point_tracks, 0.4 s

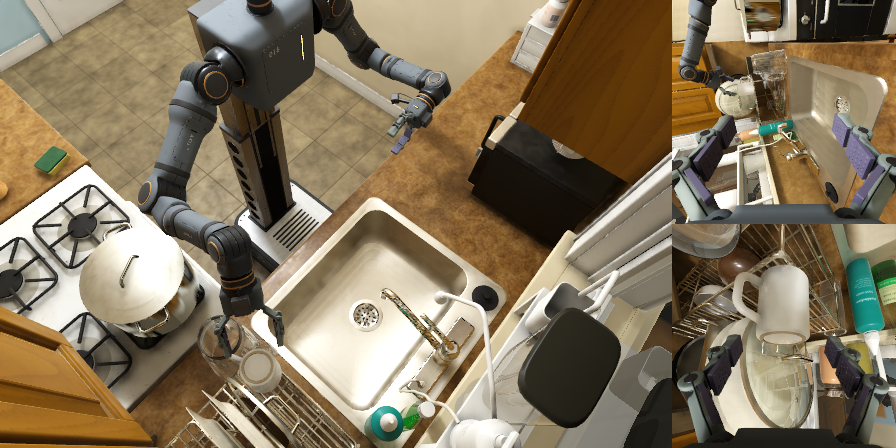R -168 253 891, 14 93 34, 98 -18 11, 94. L 164 -233 1276, -62 78 -8, 21 26 94, 106. Camera 2156, 1 -46 -89
0: (241.1, 294.9, 0.851)
1: (225.5, 351.9, 0.885)
2: (280.8, 340.1, 0.898)
10: (415.4, 112.6, 1.286)
11: (392.6, 152.6, 1.335)
12: (389.0, 133.9, 1.216)

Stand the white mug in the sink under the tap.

0: (243.2, 320.7, 0.866)
1: (230.7, 376.2, 0.902)
2: (284.3, 360.9, 0.917)
10: (415.5, 112.9, 1.285)
11: (392.7, 152.9, 1.335)
12: (389.1, 134.2, 1.216)
